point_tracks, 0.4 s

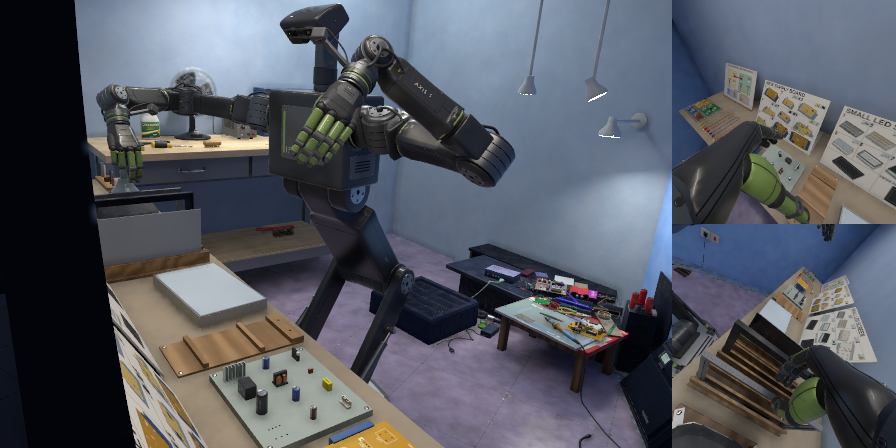R -552 -130 1368, -6 95 29, 57 28 -78, 21, tips 15 29 124, 24 65 126, 6 65 125, -10 40 66, -22 39 59. L -61 -134 876, -59 77 24, 1 -29 96, 96, tips 15 12 123, 21 -106 124, 4 -106 125, -13 -107 122, -28 -104 102. Base. Camera 513, 5 -96 -29
0: (128.8, 130.5, 1.333)
1: (129.5, 173.6, 1.384)
2: (133.3, 176.6, 1.352)
3: (0.015, 0.029, 0.124)
4: (0.024, 0.065, 0.126)
5: (0.006, 0.065, 0.125)
6: (-0.010, 0.040, 0.066)
7: (-0.022, 0.039, 0.059)
10: (340.9, 88.2, 0.848)
11: (302.1, 141.3, 0.932)
12: (297.2, 151.1, 0.821)
13: (0.015, 0.012, 0.123)
14: (0.021, -0.106, 0.124)
15: (0.004, -0.106, 0.125)
16: (-0.013, -0.107, 0.122)
17: (-0.028, -0.104, 0.102)
base: (0.000, 0.000, 0.000)

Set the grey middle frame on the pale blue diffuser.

0: (128.1, 138.7, 1.339)
1: (128.9, 181.5, 1.390)
2: (132.7, 184.6, 1.358)
4: (0.024, 0.064, 0.125)
7: (-0.021, 0.039, 0.060)
10: (341.0, 88.3, 0.848)
11: (302.1, 141.3, 0.932)
12: (297.2, 151.1, 0.821)
